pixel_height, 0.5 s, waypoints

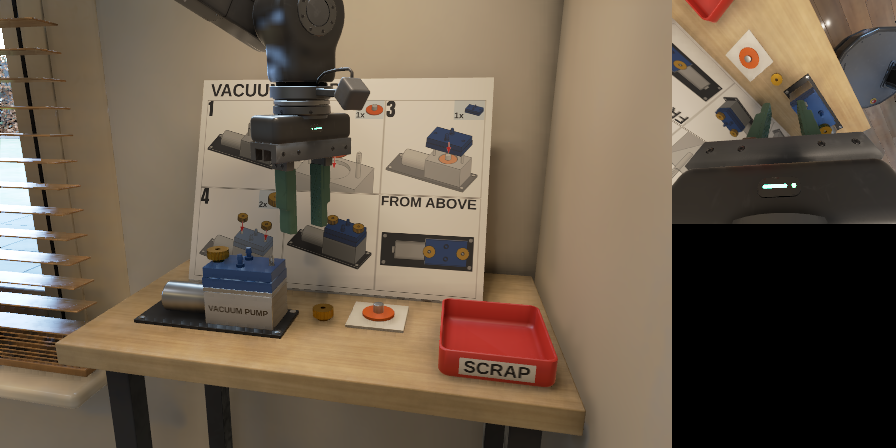R -38 146 569, 0 100 0, -72 0 -69, 36. Camera 273, 0 26 97, 100 0 0

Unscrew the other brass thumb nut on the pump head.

R223221124500598500499
